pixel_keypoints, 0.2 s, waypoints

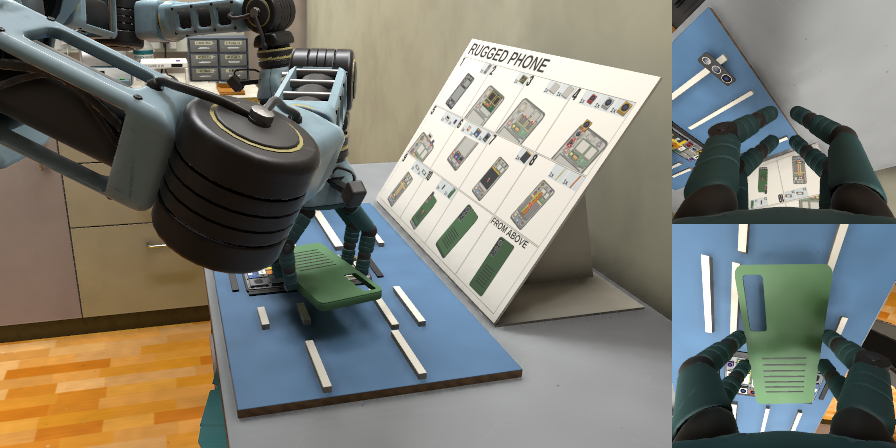R -18 51 756, -2 94 33, -89 13 -44, 76, tips 19 -46 131, 19 47 131, -19 47 131, -19 -46 132. L -82 -136 1083, 12 94 32, 27 -34 90, 12, tips 19 14 131, 19 -14 131, -19 -14 131, -19 14 131. Base. Camera 384, 2 -93 -36

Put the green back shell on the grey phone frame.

R477407536495531549457562523t500503500i500495500m500495500r500504500 L442276499455377502447385498t500500500i500500500m500500500r500501500 B500500500
